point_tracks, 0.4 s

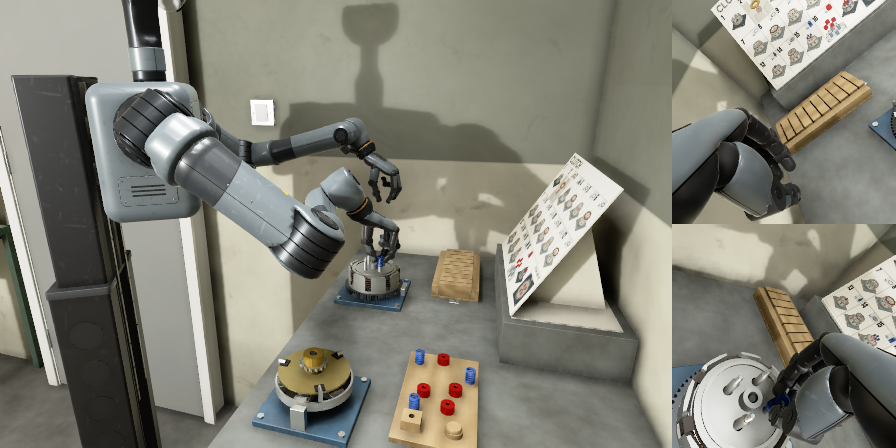R 109 82 1112, 2 96 29, 92 -13 36, 8, tips 17 35 123, 25 60 124, 6 59 124, -13 42 57. L 144 -79 1321, 1 95 31, -95 -8 29, 13, tips 17 -32 124, 25 -62 124, 6 -61 124, -13 -40 66. Base. Camera 524, -1 -95 -30
0: (378.4, 209.4, 1.078)
1: (373.2, 256.3, 1.107)
2: (383.2, 254.5, 1.117)
3: (0.017, 0.035, 0.123)
4: (0.025, 0.060, 0.124)
5: (0.006, 0.059, 0.124)
6: (-0.013, 0.042, 0.057)
10: (383.8, 156.7, 1.284)
11: (377.6, 196.3, 1.325)
12: (388.4, 197.0, 1.316)
13: (0.017, -0.032, 0.124)
14: (0.025, -0.062, 0.124)
15: (0.006, -0.061, 0.124)
16: (-0.013, -0.040, 0.066)
base: (0.000, 0.000, 0.000)

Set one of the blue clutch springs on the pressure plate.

0: (378.0, 213.1, 1.080)
1: (372.5, 259.9, 1.109)
2: (383.3, 257.9, 1.120)
3: (0.017, 0.034, 0.123)
4: (0.025, 0.061, 0.124)
5: (0.006, 0.060, 0.124)
6: (-0.014, 0.041, 0.057)
10: (383.8, 156.6, 1.284)
11: (377.5, 196.3, 1.325)
12: (388.4, 197.0, 1.316)
